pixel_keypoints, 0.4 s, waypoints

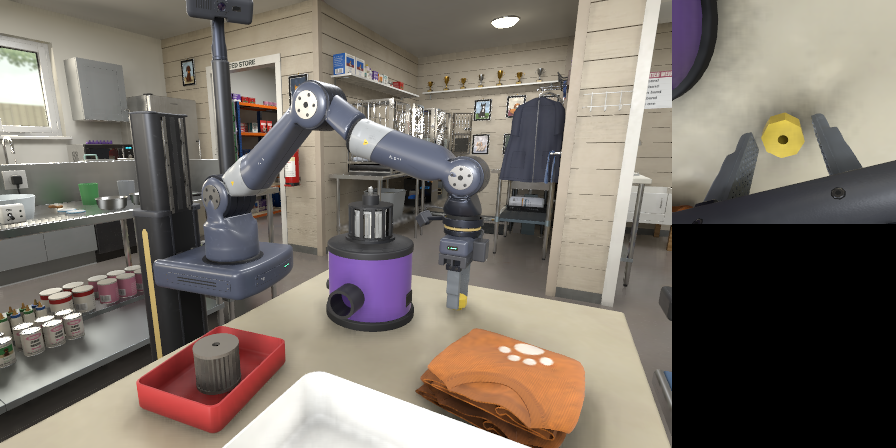R 228 135 679, 1 98 21, 55 -18 82, 52. Base. Camera 299, -1 -98 -21

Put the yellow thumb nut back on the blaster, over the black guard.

R623517501614620501625600501 B500500500
